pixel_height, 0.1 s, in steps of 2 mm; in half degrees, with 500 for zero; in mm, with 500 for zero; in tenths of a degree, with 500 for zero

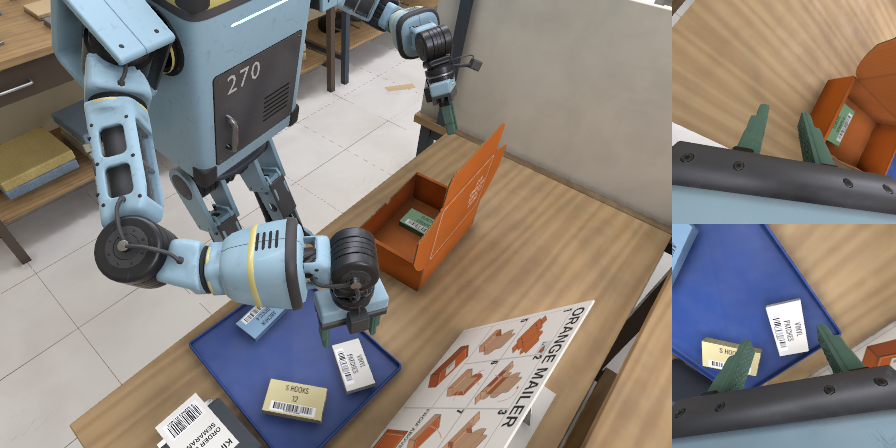R 25 707 402, -1 100 0, 95 1 30, 76. L 297 652 957, 30 86 -42, -33 -32 -89, 36. Base. Camera 1582, 0 73 69, 100 0 0

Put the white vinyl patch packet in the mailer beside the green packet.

R350337437499501499500 L451126465
